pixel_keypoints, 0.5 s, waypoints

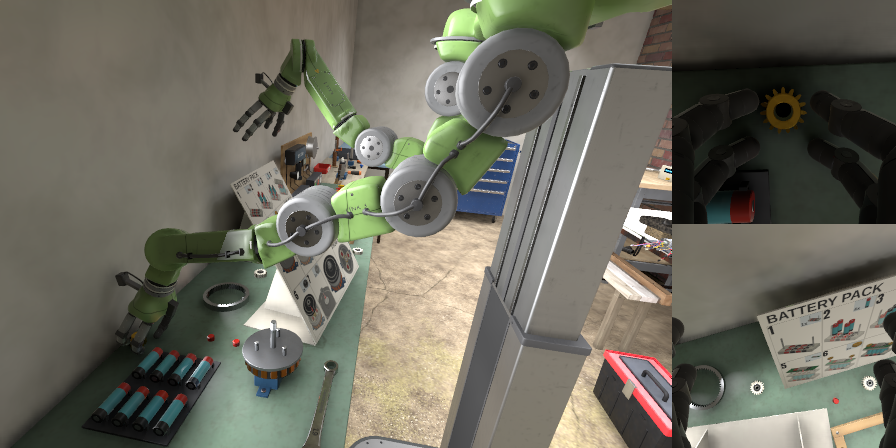R -234 -278 1036, -58 64 50, 40 -30 86, 126, tips 18 -74 147, 18 74 147, -18 74 147, -18 -74 147. L -428 250 770, -44 80 40, 22 -34 92, 33, tips 19 24 147, 18 -25 147, -18 -25 146, -18 26 146. Base. Camera 564, 8 -93 -36

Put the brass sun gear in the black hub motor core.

R441310500i500500500m500500500 L322613500320659505300685497t500500500i500500500m500498500r500502501 B500499500
